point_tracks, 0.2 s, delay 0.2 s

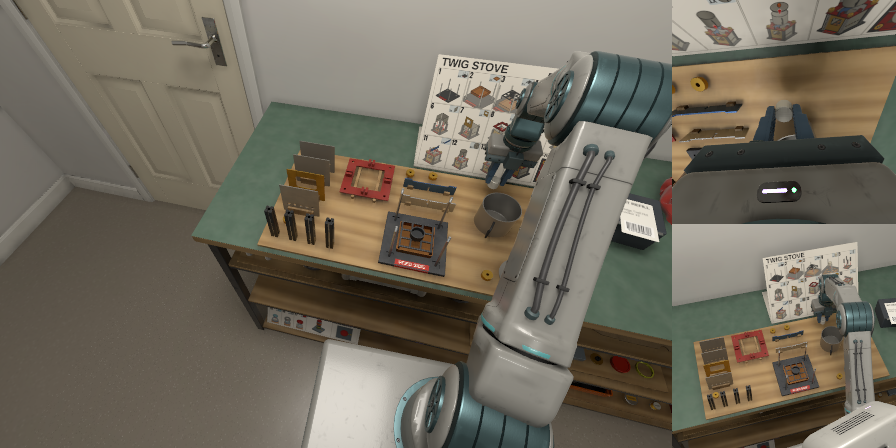R 412 -116 847, 0 58 82, 97 19 -14, 24. Camera 709, 0 -58 -81
0: (516.1, 141.8, 0.749)
1: (486.2, 176.6, 0.850)
2: (504.1, 179.6, 0.844)

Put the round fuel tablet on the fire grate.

0: (510.0, 128.6, 0.674)
1: (479.4, 168.9, 0.774)
2: (496.1, 171.6, 0.769)
